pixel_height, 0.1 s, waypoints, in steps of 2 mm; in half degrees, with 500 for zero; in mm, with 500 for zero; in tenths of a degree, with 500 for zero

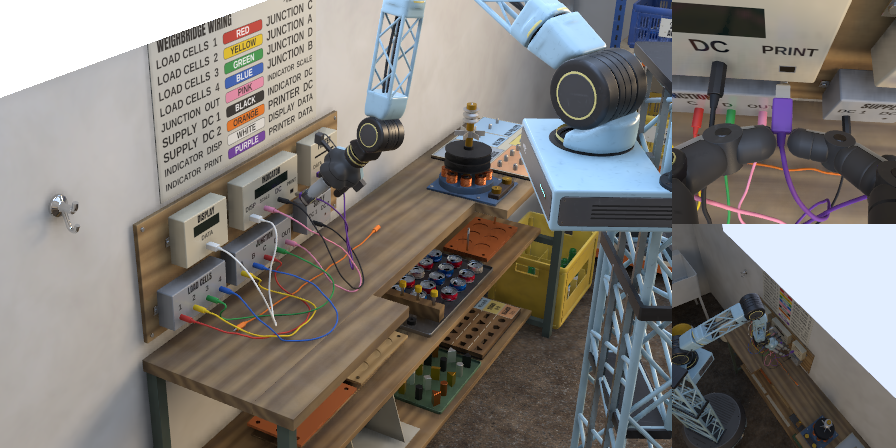R -51 1021 2166, -57 74 36, 52 -2 86, 8, tips 0 -18 159, 30 94 176, 0 13 162, -30 94 176. Base. Camera 2041, 0 45 89, 100 -1 0

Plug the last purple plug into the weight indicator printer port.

R309194511501500499492t500510494i500500500m500484491r500500500 B500500500
